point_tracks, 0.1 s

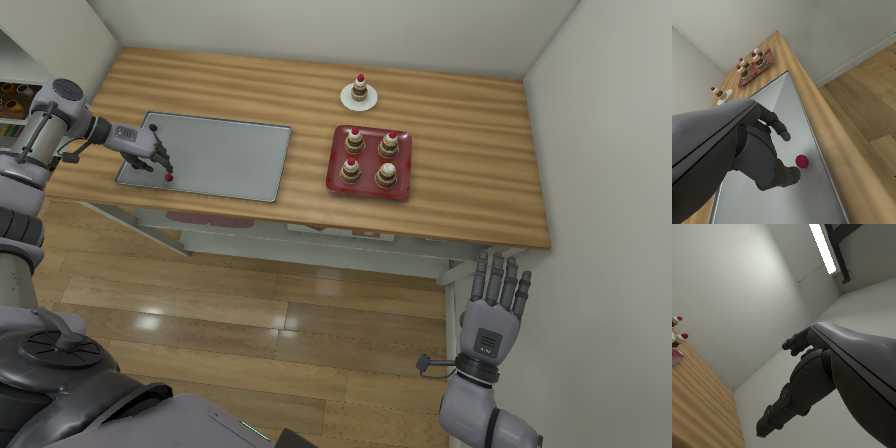R 272 104 519, 44 -57 69, -7 -79 -61, 96, tips 15 -12 123, 26 105 124, 5 106 125, -16 106 122, -40 102 103. L -487 -154 770, 1 36 93, -100 5 -1, 24, tips 15 -19 125, 23 -73 125, 5 -44 74, -11 -40 66, -27 -38 59. Base. Camera 1524, 0 -36 -93
0: (475.2, 333.9, 0.436)
1: (474.0, 298.5, 0.554)
2: (489.7, 256.8, 0.483)
3: (0.015, -0.012, 0.123)
4: (0.026, 0.105, 0.124)
5: (0.005, 0.106, 0.125)
6: (-0.016, 0.106, 0.122)
7: (-0.040, 0.102, 0.103)
10: (127.9, 138.9, 0.658)
11: (150.2, 167.3, 0.770)
12: (166.4, 166.6, 0.770)
13: (0.015, -0.019, 0.125)
14: (0.023, -0.073, 0.125)
15: (0.005, -0.044, 0.074)
16: (-0.011, -0.040, 0.066)
17: (-0.027, -0.038, 0.059)
base: (0.000, 0.000, 0.000)

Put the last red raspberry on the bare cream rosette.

0: (475.3, 333.7, 0.436)
1: (474.0, 298.4, 0.554)
2: (489.8, 256.7, 0.484)
10: (131.1, 141.4, 0.668)
11: (152.2, 169.1, 0.779)
12: (168.2, 168.5, 0.780)
14: (0.023, -0.074, 0.125)
16: (-0.011, -0.040, 0.065)
